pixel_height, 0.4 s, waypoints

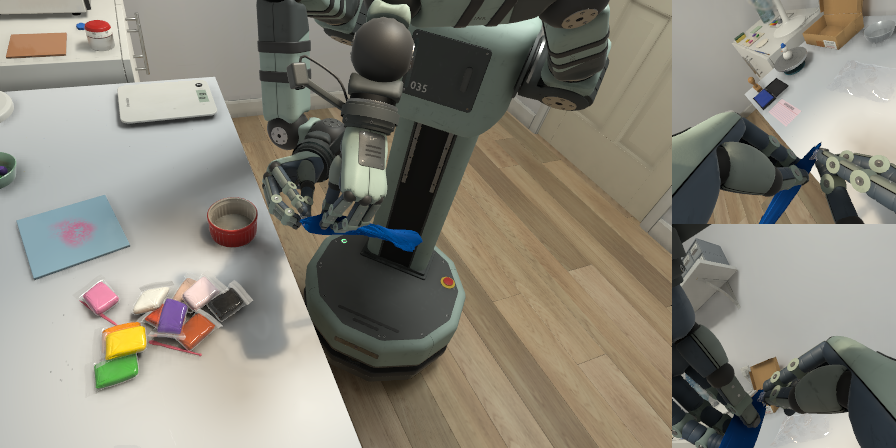R 0 376 398, 28 6 -96, -91 -29 -28, 0, tips 12 35 105, 20 42 105, 2 40 106, -10 38 102. L 35 377 386, -29 96 -3, -23 -4 97, 0, tips 14 -30 106, 17 -41 105, 3 -40 105, -11 -39 102. Camera 623, 8 70 71, 99 -11 0

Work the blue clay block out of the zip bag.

R300208247500500500501t502515494i497491496m501495497r500500500 L329219246500500500500t502473488i499515493m501505497r500501500
